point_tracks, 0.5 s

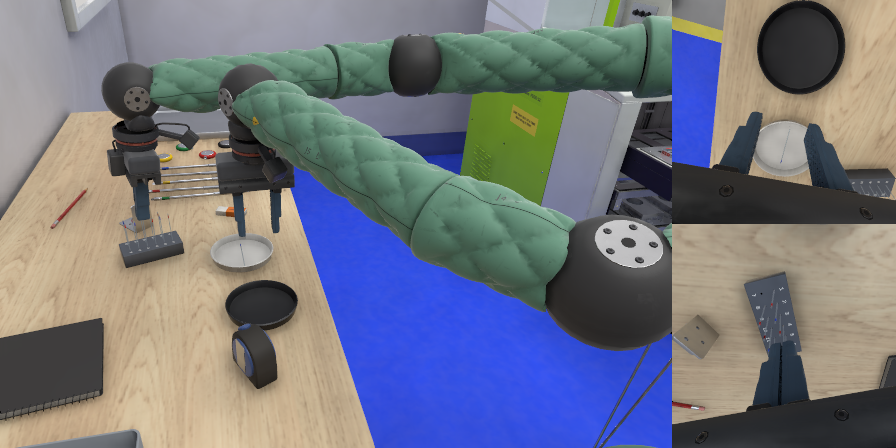R -336 -21 904, -10 88 47, 49 45 -74, 0. L -123 3 828, -2 86 51, -97 10 -22, 42. Camera 541, 2 -86 -51
0: (136.1, 145.1, 0.848)
1: (140.2, 208.1, 0.911)
2: (142.7, 213.2, 0.896)
10: (253.4, 154.7, 0.767)
11: (237.8, 226.8, 0.821)
12: (277.0, 222.7, 0.835)

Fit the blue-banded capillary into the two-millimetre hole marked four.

0: (137.1, 150.8, 0.853)
1: (141.0, 213.0, 0.917)
2: (143.6, 218.3, 0.901)
10: (253.3, 154.6, 0.767)
11: (237.7, 226.7, 0.821)
12: (276.9, 222.6, 0.835)
